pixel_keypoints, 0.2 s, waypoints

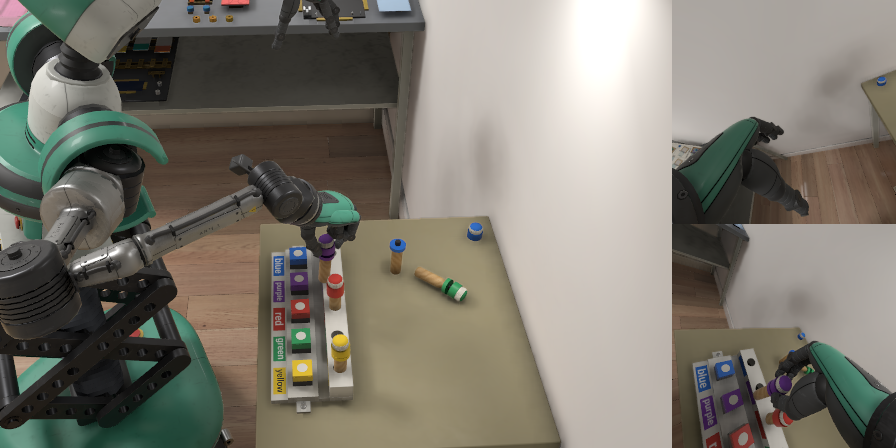R -15 32 1194, 2 71 70, 71 -51 49, 19, tips 16 28 124, 24 62 126, 5 62 125, -10 43 55, -22 42 51. L -56 -350 1383, -1 74 67, -91 28 -32, 96, tips 15 12 123, 21 -106 124, 4 -106 125, -13 -107 122, -28 -104 102. Base. Camera 960, 1 -74 -67

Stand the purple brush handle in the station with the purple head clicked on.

R493440510491527513501517507t502522493i498487496m500490496r500499500l501500500 L468136500 B500500500
